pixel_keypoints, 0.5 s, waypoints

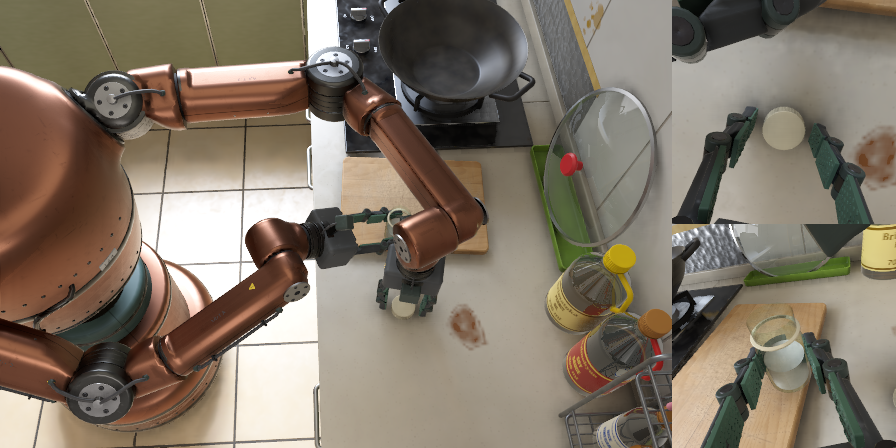R 116 8 1127, 84 -11 53, 39 81 -45, 45. L 129 150 1115, 0 48 88, 98 17 -9, 63. Camera 1071, 0 -49 -87

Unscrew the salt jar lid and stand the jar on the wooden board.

R512499509557471507570506511 L576570481591617482545604483
